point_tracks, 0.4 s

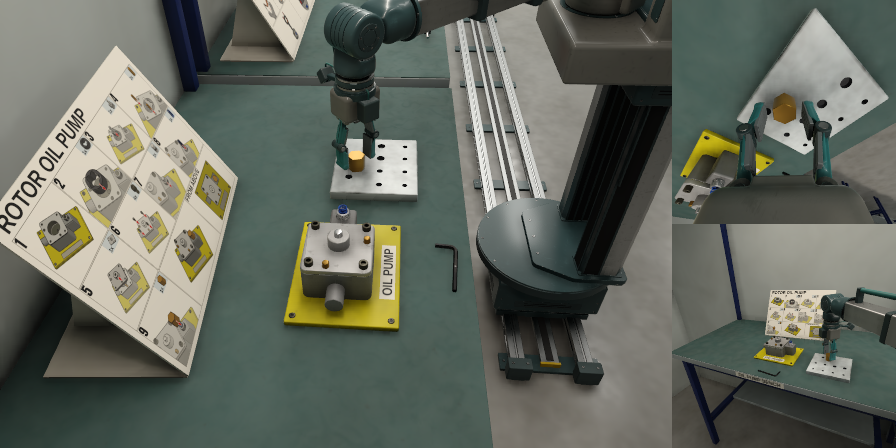R 36 -125 988, 4 74 67, 82 -41 41, 46. Base. Camera 1477, -3 -74 -67
0: (354.0, 93.7, 0.908)
1: (340.1, 160.3, 0.975)
2: (369.4, 147.4, 1.002)
base: (0.000, 0.000, 0.000)

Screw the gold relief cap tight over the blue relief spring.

0: (354.1, 93.8, 0.908)
1: (350.2, 155.9, 0.984)
2: (359.8, 151.7, 0.993)
